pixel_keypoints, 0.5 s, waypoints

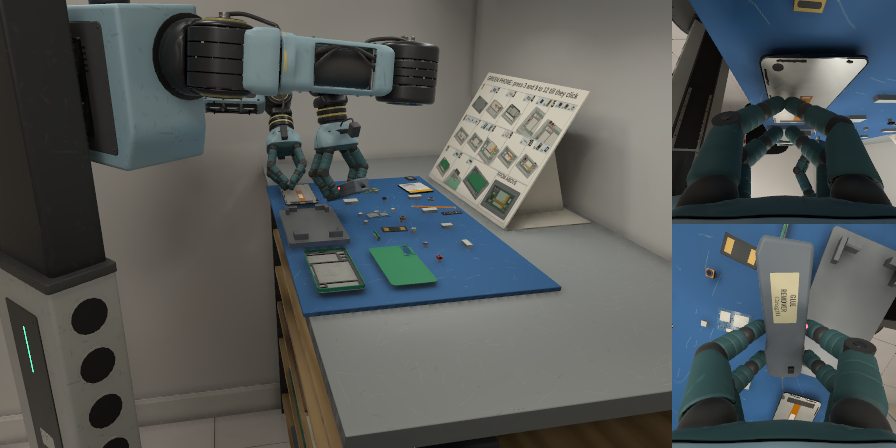R 12 -71 1182, 14 98 12, -86 18 -47, 31, tips 19 -24 131, 19 24 131, -19 27 131, -19 -24 130. L -111 -98 1355, 14 93 -33, 98 -9 18, 0, tips 18 8 130, 19 -6 129, -19 -8 130, -19 9 131. Base. Camera 401, -1 -94 -33

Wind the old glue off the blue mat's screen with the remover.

R497359500513445496498449502t500519494i499467484m499470489r499531486 L446370501457437501445439500t501502501i500498501m500501501r500500500 B500500500
